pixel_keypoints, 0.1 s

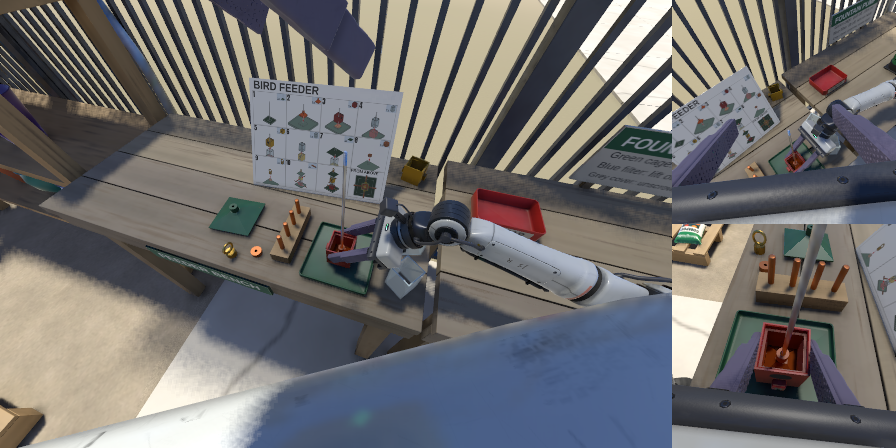R 8 53 566, -71 21 67, 30 -77 56, 59. L -34 -161 193, 58 -7 81, 67 60 -43, 128. Base. Head -12 54. Camera 542, 0 -59 -81

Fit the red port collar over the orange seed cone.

R543520508498551513506516502 L249071498 B500500500
